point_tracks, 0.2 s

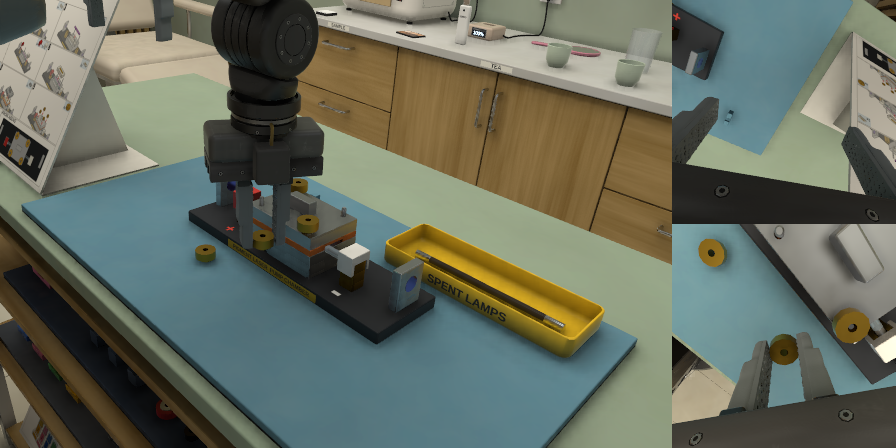R -78 10 636, -7 87 48, 95 -9 30, 24. L -270 -261 779, -7 88 48, -87 -29 40, 110. Camera 1258, 7 -88 -48
0: (263.0, 124.6, 0.578)
1: (241.2, 234.1, 0.629)
2: (281.6, 230.3, 0.642)
10: (118.3, -80.2, 0.721)
11: (92.7, 15.5, 0.805)
12: (165.5, 30.6, 0.752)

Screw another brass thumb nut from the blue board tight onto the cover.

0: (287.6, 75.0, 0.572)
1: (271.2, 192.3, 0.619)
2: (295.9, 184.2, 0.640)
10: (118.3, -80.4, 0.721)
11: (92.8, 15.4, 0.804)
12: (165.6, 30.5, 0.752)
